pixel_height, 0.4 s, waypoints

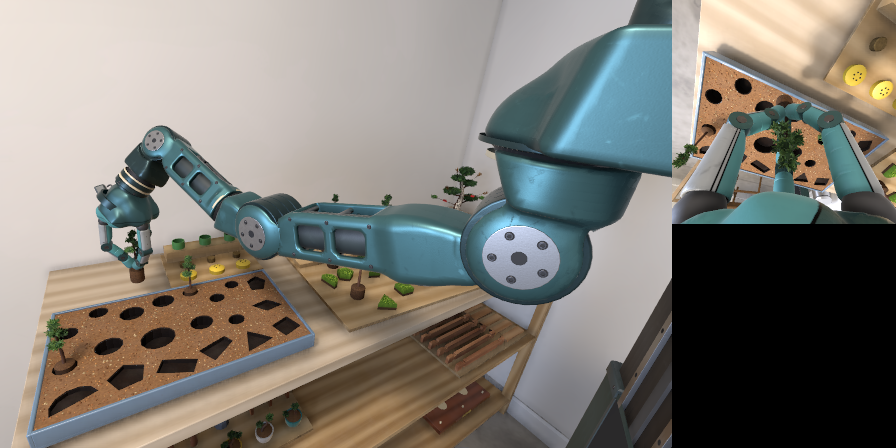R -372 354 578, -6 100 4, 87 3 49, 0, tips 0 -6 152, 9 5 152, -7 4 152. Base. Camera 477, 4 37 93, 99 -10 0

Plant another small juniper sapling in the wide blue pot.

R081290106500493502501t500507496i489493494m511495494 B500500500
